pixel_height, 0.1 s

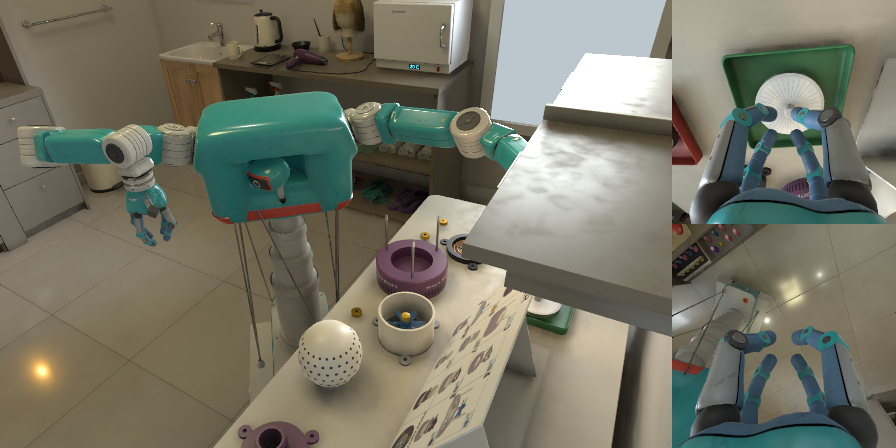R -430 567 858, 0 100 0, -97 0 25, 28, tips 0 -21 123, 20 0 123, 0 21 123, -21 0 123. L 422 718 816, -1 100 0, 15 0 -99, 26, tips 0 20 123, 19 0 123, 0 -19 123, -19 0 123. Base. Camera 783, -3 55 84, 100 6 0

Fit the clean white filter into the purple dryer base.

R157234216500500500501t500500500i499500500m500500501r500500500 L541283059500500500501t500500500i500500500m500500500r500500500 B500500500
